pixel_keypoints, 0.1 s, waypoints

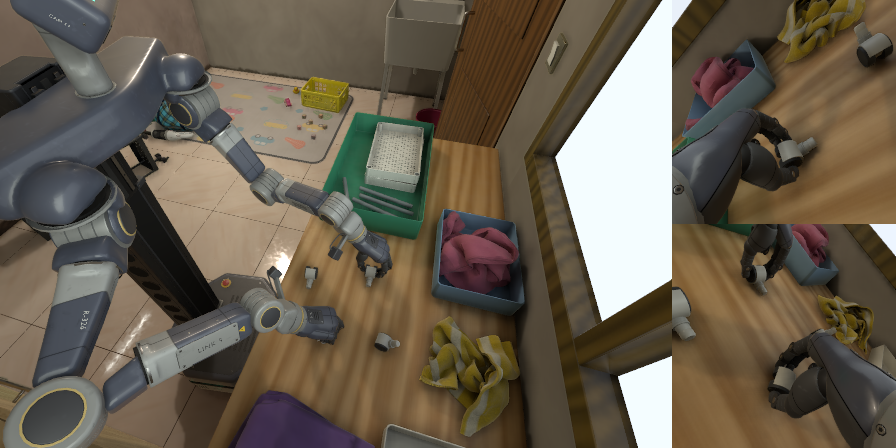R -36 268 778, 0 64 76, 98 -17 14, 31, tips 15 22 124, 24 67 126, 7 68 126, -10 40 66, -21 39 60. L 102 132 890, -1 64 77, -96 -21 17, 30, tips 15 -24 125, 24 -69 126, 6 -68 126, -10 -40 66, -22 -39 60. Base. Camera 788, 1 -64 -76

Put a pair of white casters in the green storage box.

R483626499478659500492655498t500504499i499498499m500498499r500500500l500500500 L539530500529565498540569501t502480494i499508498m500506497r500500497l501499498 B500500500
